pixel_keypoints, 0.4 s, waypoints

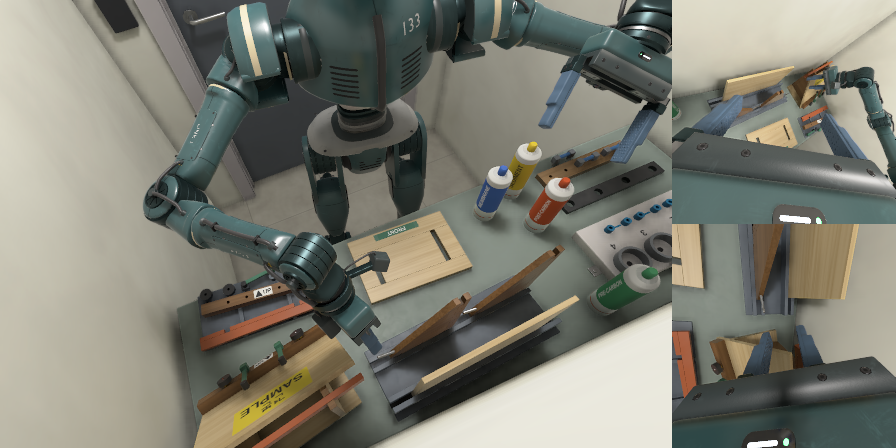R 50 191 608, 42 68 60, 55 34 -77, 35. L 344 -120 501, -39 90 20, -92 -38 -12, 110. Base. Camera 842, -10 -51 -86

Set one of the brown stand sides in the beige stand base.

R540637528555639551571674576 L796240500
